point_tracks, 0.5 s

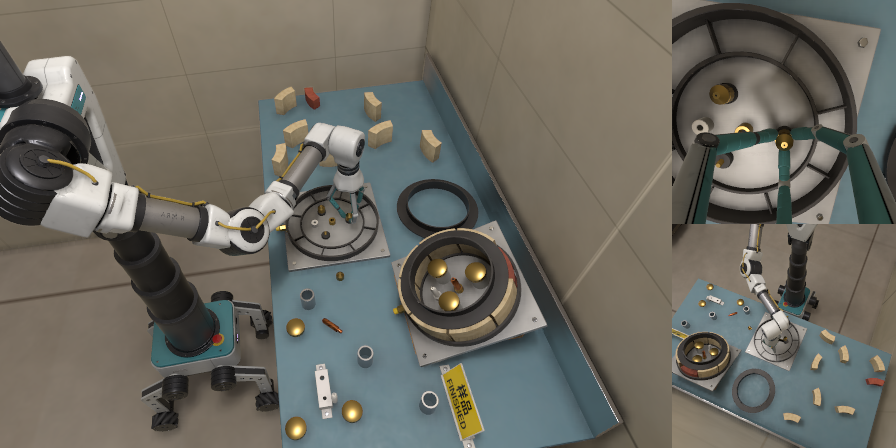R 41 -24 1363, 4 62 78, 97 16 -17, 18, tips 0 -15 199, 14 8 199, -13 8 199. Base. Camera 1086, -4 -62 -78
0: (347.8, 188.4, 1.269)
1: (342.3, 214.2, 1.366)
2: (354.4, 216.0, 1.360)
3: (0.000, -0.015, 0.199)
4: (0.014, 0.008, 0.199)
5: (-0.013, 0.008, 0.199)
base: (0.000, 0.000, 0.000)

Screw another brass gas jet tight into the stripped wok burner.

0: (347.8, 188.5, 1.268)
1: (344.9, 213.8, 1.366)
2: (351.6, 216.3, 1.359)
3: (0.000, -0.001, 0.194)
4: (-0.007, -0.002, 0.190)
5: (0.005, -0.004, 0.191)
